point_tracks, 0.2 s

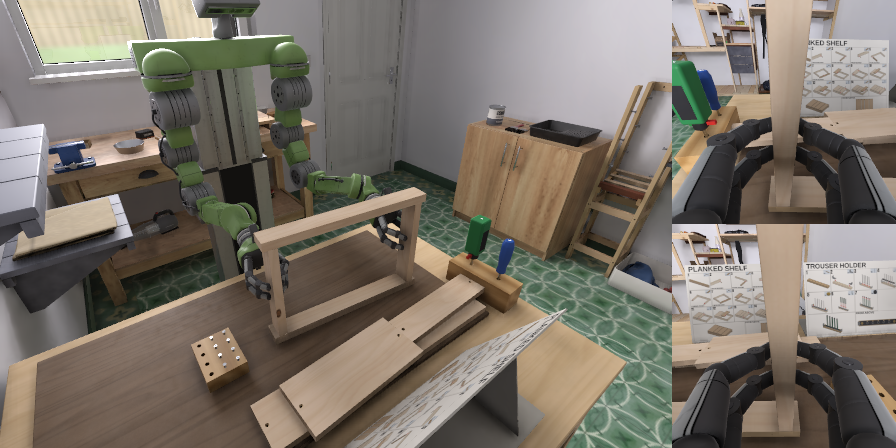R -143 147 799, 49 65 -58, -86 27 -43, 14, tips 18 -15 145, 18 16 145, -18 16 146, -18 -15 146. L 198 44 967, 49 65 -58, -87 27 -42, 14, tips 18 15 146, 18 -15 146, -18 -15 146, -18 16 146. Base. Camera 700, -1 -86 -52
0: (254.8, 250.7, 0.869)
1: (280.1, 284.1, 0.806)
2: (266.1, 289.2, 0.791)
3: (0.018, -0.015, 0.145)
4: (0.018, 0.016, 0.145)
5: (-0.018, 0.016, 0.146)
6: (-0.018, -0.015, 0.146)
10: (381.2, 211.8, 1.036)
11: (400.6, 240.6, 0.959)
12: (410.2, 237.0, 0.974)
13: (0.018, 0.015, 0.146)
14: (0.018, -0.015, 0.146)
15: (-0.018, -0.015, 0.146)
16: (-0.018, 0.016, 0.146)
base: (0.000, 0.000, 0.000)

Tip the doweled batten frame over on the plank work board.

0: (254.0, 245.6, 0.861)
1: (276.5, 281.0, 0.798)
2: (268.3, 283.9, 0.789)
3: (0.018, 0.024, 0.117)
4: (0.018, -0.036, 0.102)
5: (-0.018, -0.036, 0.101)
6: (-0.018, 0.036, 0.101)
10: (381.7, 207.2, 1.030)
11: (402.9, 235.9, 0.958)
12: (408.6, 233.9, 0.966)
13: (0.018, -0.026, 0.118)
14: (0.018, 0.037, 0.100)
15: (-0.018, 0.036, 0.101)
16: (-0.018, -0.036, 0.101)
